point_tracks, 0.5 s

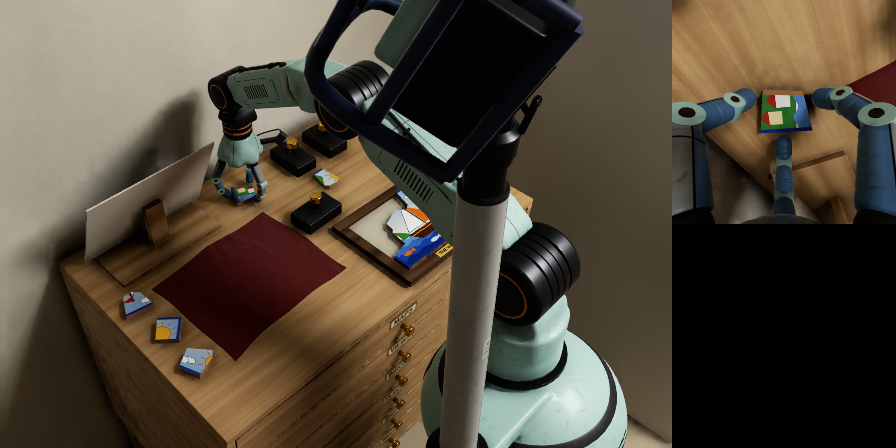R -199 -77 1546, 0 73 68, -21 66 -72, 59, tips 0 -37 146, 33 19 147, -32 19 147. Base. Camera 1027, 0 -73 -69
0: (238.5, 143.0, 1.465)
1: (249.0, 176.4, 1.574)
2: (238.2, 199.1, 1.518)
3: (0.000, -0.037, 0.146)
4: (0.033, 0.019, 0.147)
5: (-0.032, 0.019, 0.147)
base: (0.000, 0.000, 0.000)

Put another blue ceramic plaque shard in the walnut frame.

0: (238.7, 145.1, 1.468)
1: (248.7, 179.3, 1.576)
2: (238.9, 200.0, 1.524)
3: (0.000, -0.032, 0.146)
4: (0.028, 0.016, 0.147)
5: (-0.027, 0.016, 0.147)
